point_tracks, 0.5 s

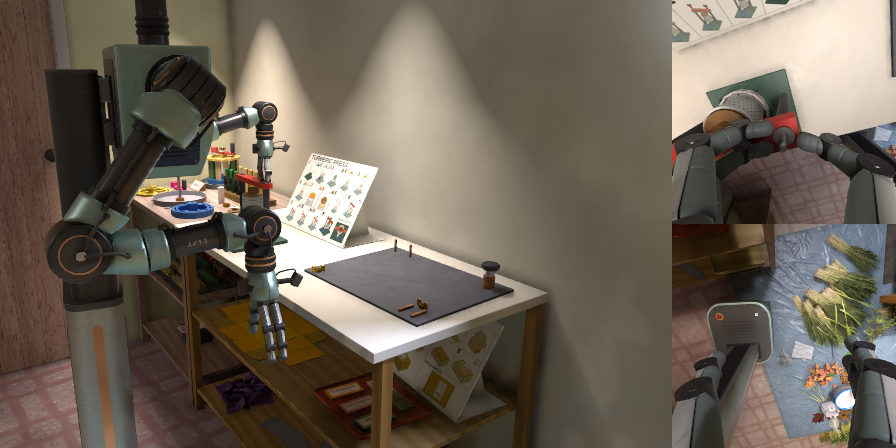R -142 230 1141, 2 98 21, 43 18 -88, 126, tips 0 -75 146, 12 74 147, -12 74 147. L -236 -139 1937, -1 96 27, 27 26 -93, 22, tips 0 21 130, 12 -18 131, -12 -18 131. Base. Camera 1426, 1 -96 -27
0: (260.6, 281.2, 1.116)
1: (252.5, 326.2, 1.206)
2: (276.1, 353.0, 1.077)
3: (0.000, -0.075, 0.146)
4: (0.012, 0.074, 0.147)
5: (-0.012, 0.074, 0.147)
10: (264.1, 146.3, 1.904)
11: (266.0, 183.0, 1.917)
12: (264.1, 180.6, 1.956)
13: (0.000, 0.021, 0.130)
14: (0.012, -0.018, 0.131)
15: (-0.012, -0.018, 0.131)
base: (0.000, 0.000, 0.000)

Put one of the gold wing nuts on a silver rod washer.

0: (260.6, 281.3, 1.116)
1: (252.5, 326.2, 1.206)
2: (276.1, 353.0, 1.077)
10: (263.9, 144.1, 1.902)
11: (265.8, 181.0, 1.913)
12: (263.7, 178.4, 1.956)
13: (0.000, 0.022, 0.130)
14: (0.012, -0.021, 0.131)
15: (-0.012, -0.021, 0.131)
